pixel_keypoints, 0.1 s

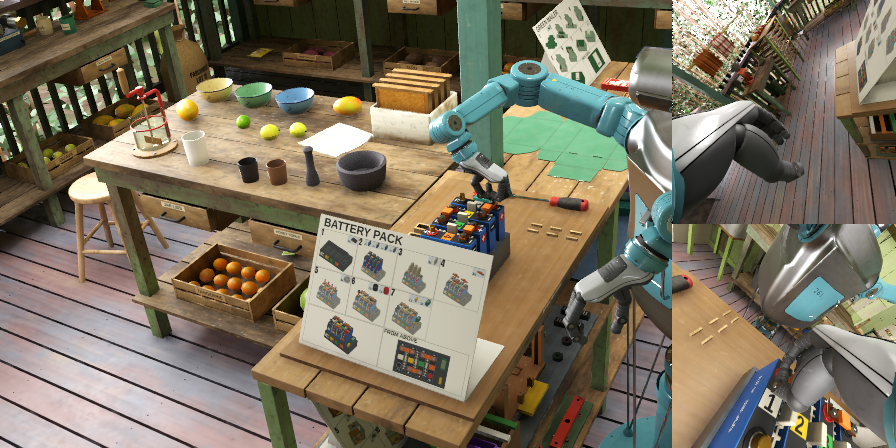R 382 -50 1960, 12 85 52, 82 21 -53, 0, tips 19 39 103, 20 50 104, 7 44 65. L 414 167 1265, 12 85 51, 98 -17 5, 43, tips 15 -18 125, 21 -76 126, 5 -76 126. Base. Camera 2036, -12 -85 -51

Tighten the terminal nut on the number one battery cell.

R653403498650467498658470497t501514492i501490494m500500498 L764562499777651499742661499t500500500i500500500 B500500500
